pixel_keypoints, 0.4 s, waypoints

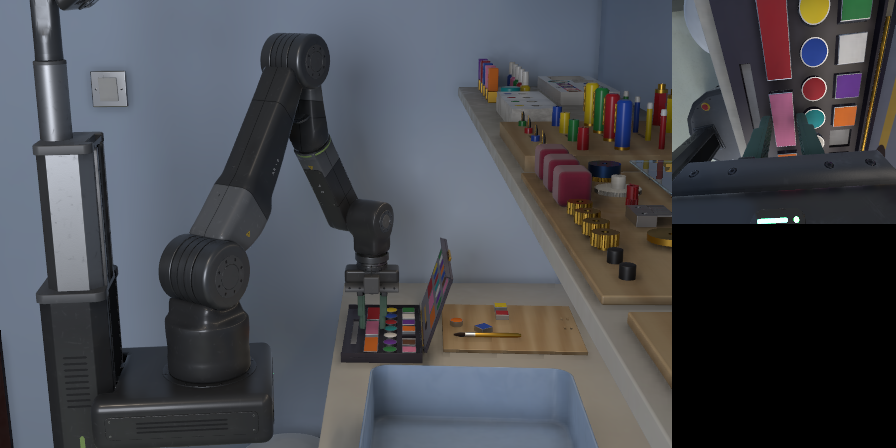R 77 206 1981, 2 97 25, 100 0 -7, 31. Base. Camera 731, -2 -97 -25

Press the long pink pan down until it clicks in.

R535559499526641499544642499 B500500500
